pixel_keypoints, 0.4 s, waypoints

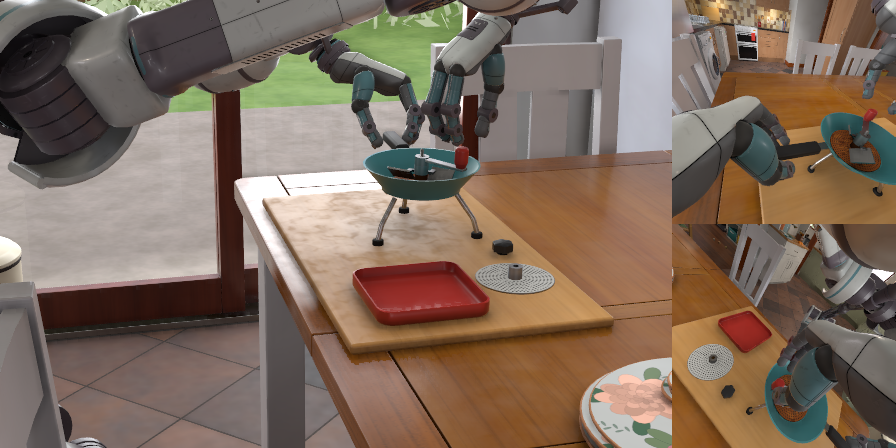R 196 -143 1671, 0 94 33, -82 19 -54, 38, tips 21 29 153, 34 87 155, 9 88 155. L 94 -149 1909, 14 95 -29, -97 7 -22, 30, tips 21 -33 153, 30 -83 155, 6 -83 154. Camera 1406, 1 -94 -34

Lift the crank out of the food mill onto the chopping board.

R589257533602367534572377532t500499500i500500500m500501500 L543273500542370500567367499t500499500i500500500m500500500
